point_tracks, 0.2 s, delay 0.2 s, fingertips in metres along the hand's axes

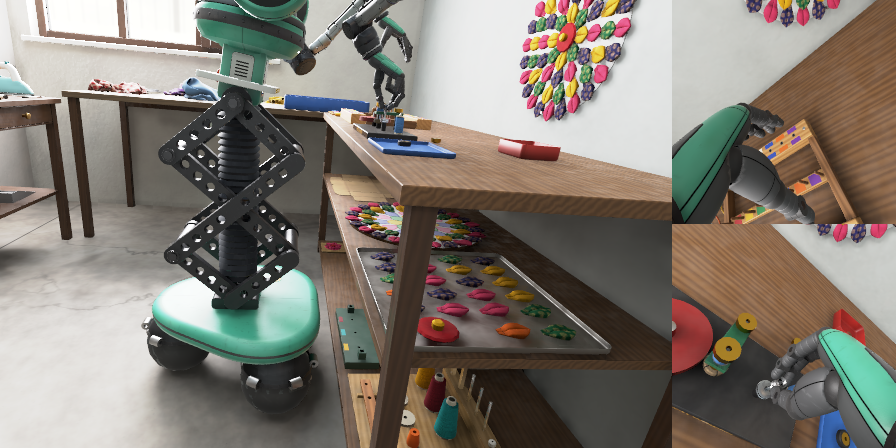R 142 -339 1135, -8 94 32, 99 5 12, 6, tips 15 37 124, 23 57 125, 6 57 125, -10 43 57, -22 42 52. L 209 -613 1469, -9 95 31, -99 -5 -12, 96, tips 15 12 123, 21 -106 124, 4 -106 125, -13 -107 122, -28 -104 102. Base. Camera 916, 9 -95 -31
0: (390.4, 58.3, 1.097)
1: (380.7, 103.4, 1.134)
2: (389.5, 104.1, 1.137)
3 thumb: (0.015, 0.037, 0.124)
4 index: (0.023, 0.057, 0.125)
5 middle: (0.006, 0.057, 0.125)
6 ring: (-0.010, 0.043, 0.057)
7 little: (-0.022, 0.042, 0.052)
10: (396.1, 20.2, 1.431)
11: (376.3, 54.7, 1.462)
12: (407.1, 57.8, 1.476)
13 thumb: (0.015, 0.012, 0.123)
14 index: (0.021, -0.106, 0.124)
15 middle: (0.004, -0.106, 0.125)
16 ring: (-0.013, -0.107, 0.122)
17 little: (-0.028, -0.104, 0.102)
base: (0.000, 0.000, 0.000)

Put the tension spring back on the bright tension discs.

0: (390.0, 59.9, 1.099)
1: (381.3, 104.9, 1.136)
2: (388.1, 105.5, 1.138)
3 thumb: (0.016, 0.040, 0.123)
4 index: (0.024, 0.055, 0.124)
5 middle: (0.006, 0.056, 0.124)
6 ring: (-0.010, 0.042, 0.060)
7 little: (-0.021, 0.040, 0.055)
10: (396.1, 20.2, 1.431)
11: (376.3, 54.7, 1.462)
12: (407.0, 57.8, 1.476)
